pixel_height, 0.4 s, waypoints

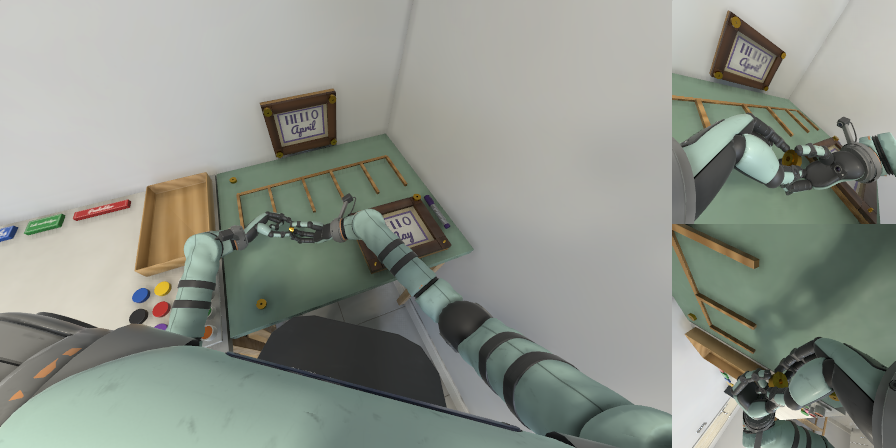R -123 523 321, -96 -25 9, -26 96 -7, 19, tips 13 24 104, 18 55 105, 3 56 105. L -135 518 321, 96 26 -9, -7 -9 -99, 14, tips 12 -21 105, 12 -57 105, 5 -38 53. Base. Head 12 53. Camera 615, -1 84 54, 100 1 0

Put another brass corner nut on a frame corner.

R293227093500500500486t501509498i499493498m500497499 L288227097500500500511t500507500i500493500m500500505 B500500500
